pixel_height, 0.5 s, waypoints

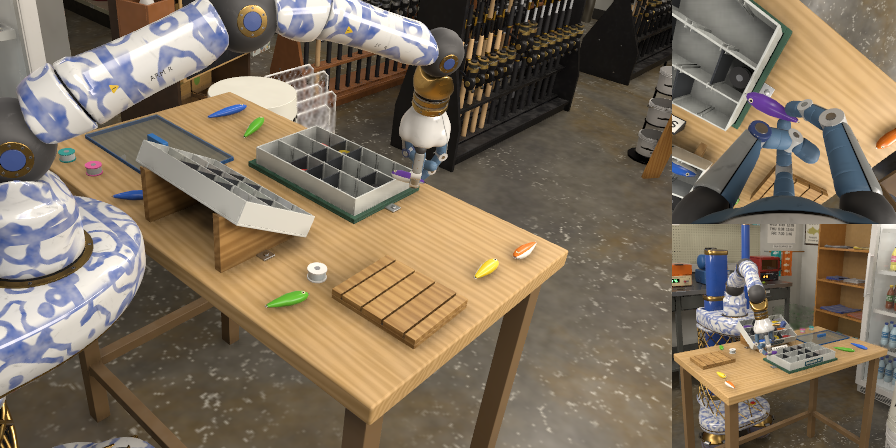R 182 562 1073, 0 98 21, 76 14 -64, 21, tips 0 29 102, 10 4 146, -14 8 147. Base. Camera 647, 3 53 85, 100 -6 0

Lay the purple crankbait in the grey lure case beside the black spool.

R401167093504419485485t500500500i496500499m504499498 B500500500
